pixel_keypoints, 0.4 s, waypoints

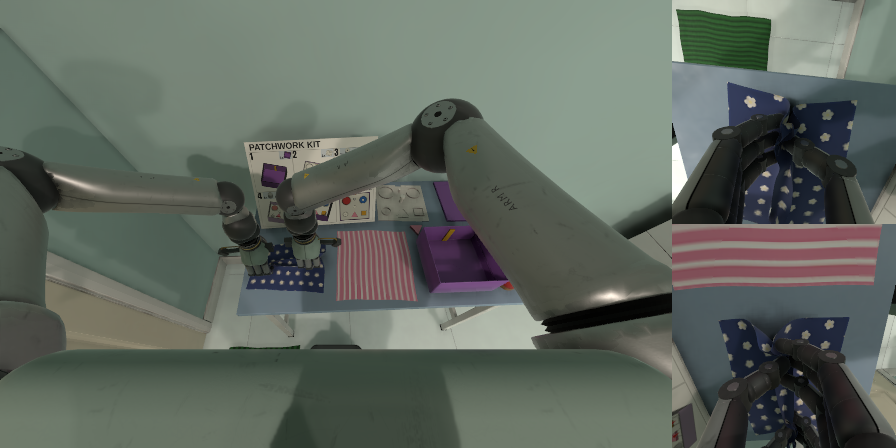R -81 113 727, 1 55 83, 4 83 -55, 0, tips 0 -2 142, 23 0 144, 0 12 149, -23 0 144. L -232 135 745, 0 57 82, -6 -82 57, 0, tips 0 6 141, 23 -7 144, 0 -11 146, -23 -7 144. Base. Head 0 56. Camera 1497, 0 -56 -83

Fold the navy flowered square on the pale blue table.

R469524499t500507496i500500500m500487495r500501500 L414527461426551468426560468t500495498i500502500m500505499r500501500 B500500500
